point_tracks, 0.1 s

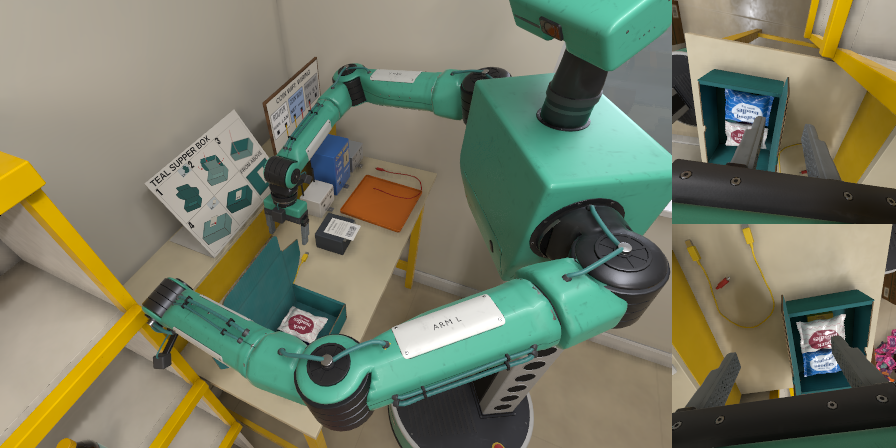R -136 30 1079, -1 77 64, 90 28 -33, 98. L -284 268 867, 12 59 80, -90 -28 34, 40. Base. Camera 1931, -6 -68 -73
0: (284.1, 199.6, 1.002)
1: (270.0, 227.6, 1.098)
2: (305.6, 239.6, 1.060)
10: (188.8, 319.7, 0.771)
11: (200.9, 334.8, 0.877)
12: (221.4, 344.8, 0.857)
base: (0.000, 0.000, 0.000)

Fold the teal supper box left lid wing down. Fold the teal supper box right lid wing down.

0: (285.1, 201.5, 1.009)
1: (276.8, 231.1, 1.099)
2: (300.2, 239.0, 1.074)
10: (191.3, 320.9, 0.779)
11: (203.1, 335.8, 0.885)
12: (223.4, 345.7, 0.865)
